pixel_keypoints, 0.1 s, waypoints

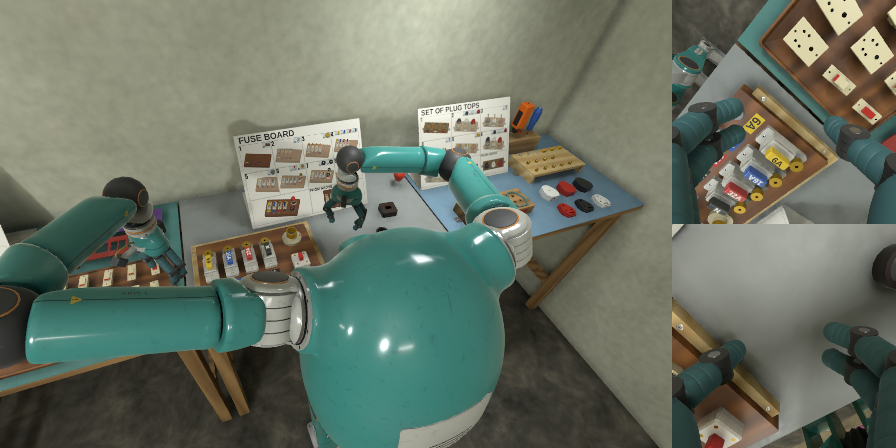R 26 -9 1071, -4 68 73, 97 19 -12, 59, tips 0 -39 145, 12 38 146, -12 38 146. L -406 108 810, -7 68 73, -88 -39 28, 61, tips 0 40 145, 12 -39 146, -12 -38 146. Base. Camera 856, 6 -69 -72

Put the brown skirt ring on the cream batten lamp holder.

R529451512514495503536493519t500500500i500500500m500499500 L312517501314555502342579499t500501500i500500500m500501500 B500500500
